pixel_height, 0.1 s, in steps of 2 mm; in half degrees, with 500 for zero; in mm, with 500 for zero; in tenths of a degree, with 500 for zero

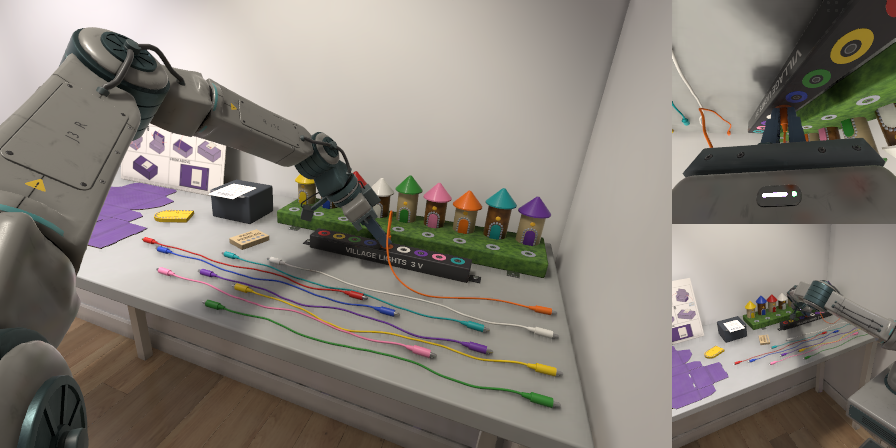R 109 328 717, 63 77 8, -12 0 99, 10. Base. Camera 1228, 1 38 92, 100 -3 0

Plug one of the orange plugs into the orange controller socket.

R382237450500500500512 B500500500
